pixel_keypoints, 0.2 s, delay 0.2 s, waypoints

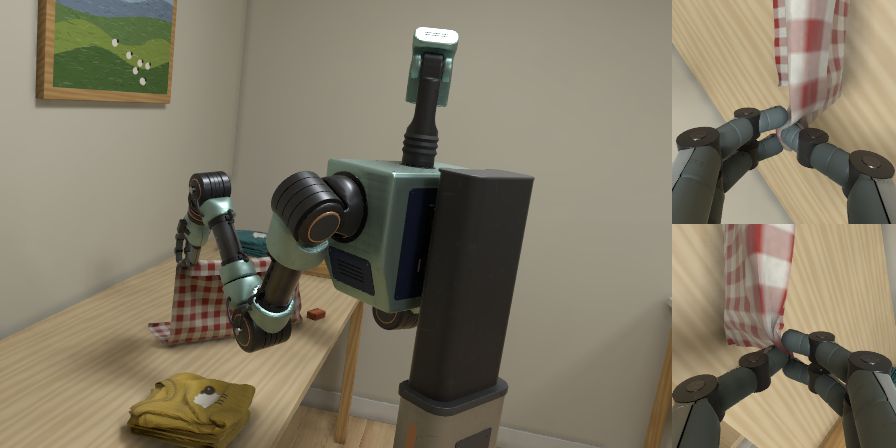R -84 76 1716, -62 66 42, -53 -75 39, 0, tips 0 -6 142, 12 7 145, -12 6 144. L -359 86 1495, -38 70 61, 37 72 -59, 0, tips 0 6 143, 12 -5 144, -12 -7 144. Base. Camera 646, 12 -97 -19

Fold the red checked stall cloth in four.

R501515495476564492472556492t500518489i500485493m500485493 L366522491356582489353569493t500482489i500513494m500514494 B500500500
